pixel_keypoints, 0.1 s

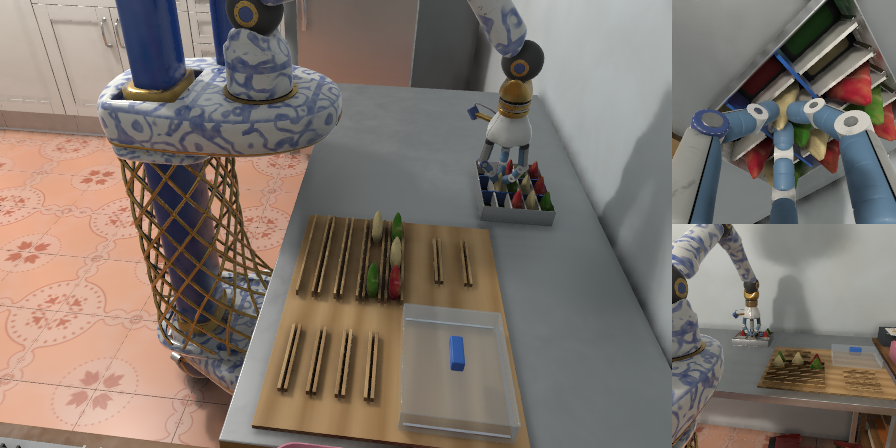R 352 -104 1114, 4 77 63, 98 -16 12, 9, tips 0 -13 146, 10 5 145, -11 6 146. Base. Camera 629, 2 -80 -60

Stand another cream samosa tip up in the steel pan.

R672352501657428501667426500t500499500i501500500m499500500 B500500500
